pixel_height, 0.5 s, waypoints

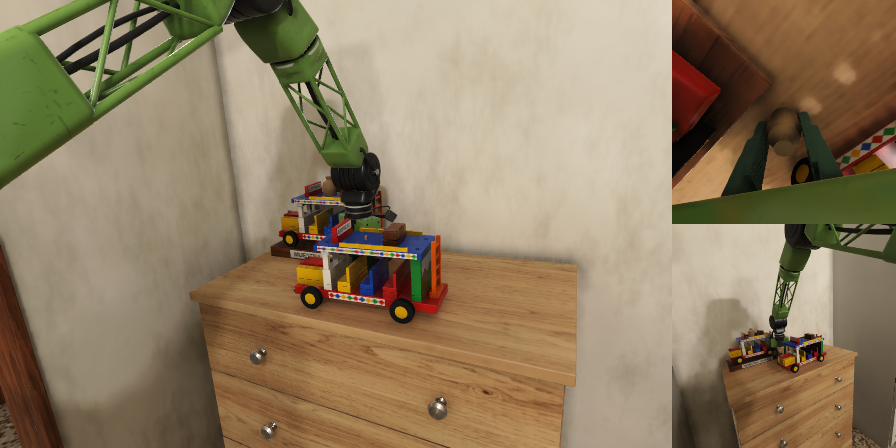R 34 380 928, 0 100 0, 51 0 -86, 38. Base. Camera 391, -2 27 96, 100 8 0

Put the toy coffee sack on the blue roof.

R361263029500501500486
